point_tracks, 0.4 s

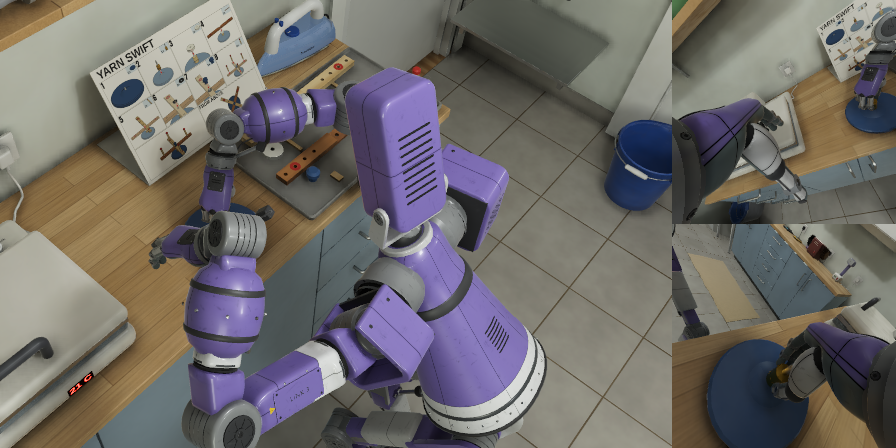R -252 -6 1734, -8 59 80, -16 79 -60, 26, tips 15 24 124, 24 65 125, 7 66 125, -10 40 66. L -244 78 1335, -8 60 80, 86 44 -25, 96, tips 15 12 123, 21 -106 124, 4 -106 125, -13 -107 122. Base. Camera 1465, 8 -60 -80
0: (219.9, 186.4, 1.638)
1: (224.6, 212.3, 1.748)
2: (219.5, 228.5, 1.720)
3: (0.015, 0.024, 0.124)
4: (0.024, 0.065, 0.125)
5: (0.007, 0.066, 0.125)
6: (-0.010, 0.040, 0.066)
10: (187.8, 226.6, 1.239)
11: (220.8, 283.7, 1.321)
12: (165.6, 253.0, 1.349)
13: (0.015, 0.012, 0.123)
14: (0.021, -0.106, 0.124)
15: (0.004, -0.106, 0.125)
16: (-0.013, -0.107, 0.122)
base: (0.000, 0.000, 0.000)

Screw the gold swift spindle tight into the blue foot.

0: (220.1, 185.8, 1.638)
1: (227.6, 217.4, 1.739)
2: (216.9, 222.6, 1.728)
3: (0.017, 0.043, 0.119)
4: (0.023, 0.055, 0.122)
5: (0.006, 0.055, 0.121)
6: (-0.010, 0.041, 0.061)
10: (188.0, 226.4, 1.239)
11: (220.9, 283.5, 1.321)
12: (165.7, 252.8, 1.349)
